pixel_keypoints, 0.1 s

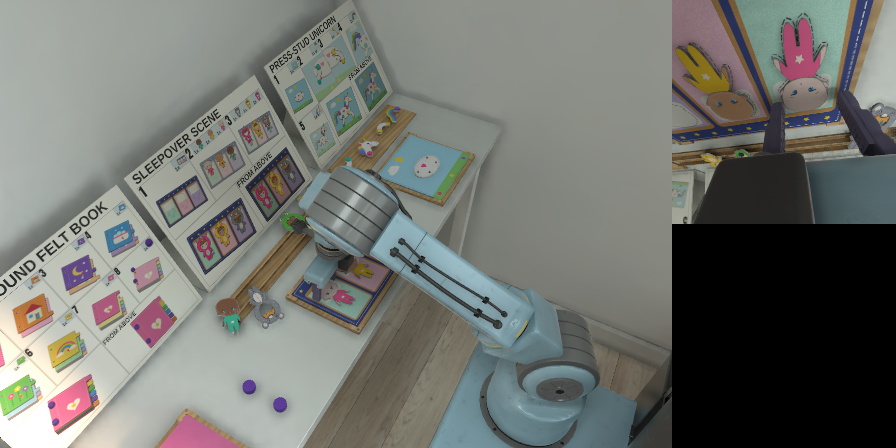R -11 111 1217, -4 68 73, -49 63 -61, 53. Camera 1751, -1 -69 -72

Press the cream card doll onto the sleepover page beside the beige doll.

R495530487500578477492594498
